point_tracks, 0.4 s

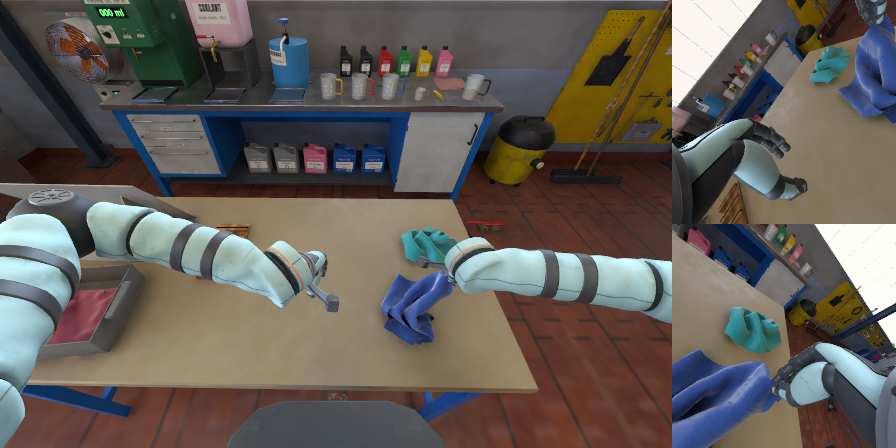R 270 127 596, 0 70 72, 58 -59 57, 0, tips 14 38 103, 18 46 105, 4 42 103. L -41 126 548, 0 69 72, -26 70 -67, 39, tips 12 -13 105, 18 -65 105, 3 -65 105. Base. Head 0 45. Camera 1505, 0 -69 -72
0: (470.0, 244.9, 0.510)
1: (449.3, 280.5, 0.591)
2: (452.0, 274.5, 0.602)
3: (0.014, 0.038, 0.103)
4: (0.018, 0.046, 0.105)
5: (0.004, 0.042, 0.103)
10: (312.3, 246.7, 0.461)
11: (311.3, 293.7, 0.528)
12: (319.9, 270.1, 0.568)
13: (0.012, -0.013, 0.105)
14: (0.018, -0.065, 0.105)
15: (0.003, -0.065, 0.105)
base: (0.000, 0.000, 0.000)
head: (0.001, 0.785)

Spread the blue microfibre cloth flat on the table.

0: (472.1, 224.1, 0.483)
1: (451.2, 264.8, 0.563)
2: (452.2, 258.1, 0.576)
3: (0.018, 0.068, 0.084)
4: (0.016, 0.024, 0.092)
5: (0.004, 0.034, 0.099)
10: (312.3, 246.6, 0.461)
11: (311.2, 293.7, 0.528)
12: (319.9, 270.0, 0.568)
